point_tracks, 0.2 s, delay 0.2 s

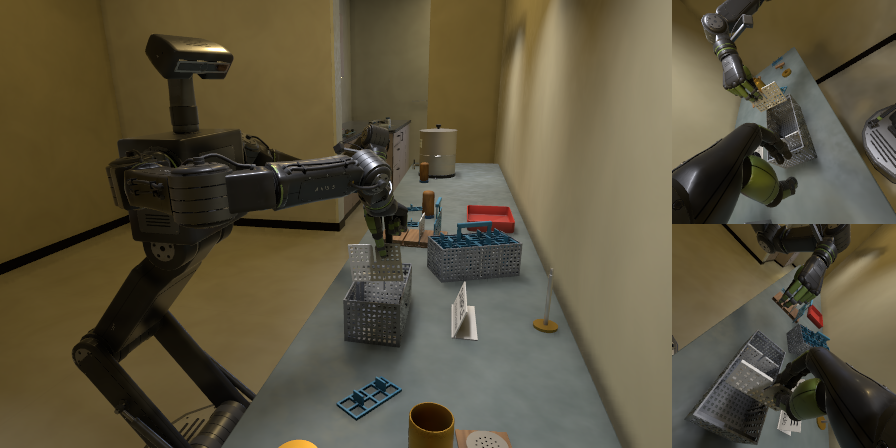R 102 56 956, 14 94 31, 29 -34 89, 0, tips 15 39 124, 24 53 125, 6 53 125, -10 43 56, -22 42 51. L 93 -25 1210, 2 96 29, 5 -29 96, 25, tips 15 -27 124, 23 -66 125, 7 -67 125, -10 -40 66, -21 -39 60. Base. Camera 530, -3 -96 -29
0: (376.5, 195.4, 0.919)
1: (381.8, 251.0, 0.947)
2: (383.7, 247.4, 0.964)
3: (0.015, 0.039, 0.124)
4: (0.024, 0.053, 0.125)
5: (0.006, 0.053, 0.125)
6: (-0.010, 0.043, 0.056)
7: (-0.022, 0.042, 0.051)
10: (369.5, 169.7, 1.176)
11: (369.2, 211.5, 1.231)
12: (369.6, 215.9, 1.189)
13: (0.015, -0.027, 0.124)
14: (0.023, -0.066, 0.125)
15: (0.007, -0.067, 0.125)
16: (-0.010, -0.040, 0.066)
17: (-0.021, -0.039, 0.060)
base: (0.000, 0.000, 0.000)

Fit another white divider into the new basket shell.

0: (377.5, 199.0, 0.925)
1: (382.0, 254.1, 0.954)
2: (383.8, 250.5, 0.972)
3: (0.018, 0.054, 0.118)
4: (0.022, 0.044, 0.122)
5: (0.006, 0.046, 0.121)
16: (-0.010, -0.041, 0.065)
